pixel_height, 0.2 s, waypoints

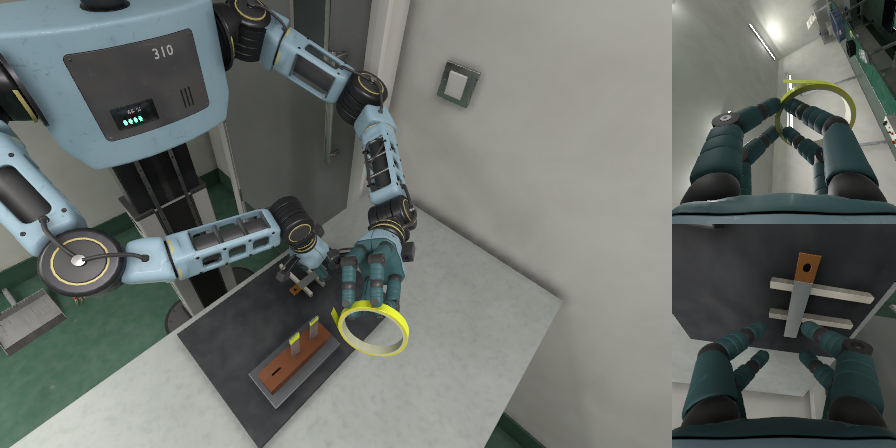R -4 653 441, 23 95 20, -80 7 59, 35, tips 19 -26 131, 19 26 131, -19 25 131, -19 -26 131. L 58 360 188, -31 -26 -92, 37 85 -37, 1, tips 19 7 130, 19 -10 130, -19 -12 132, -19 5 130. Base. Camera 730, 5 75 66, 100 -6 0

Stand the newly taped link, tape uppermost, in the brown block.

R314264076485512521501t500499500i500500500m500500500r500500500 L365304370500500500499t502481490i498533475m498531481r498471479
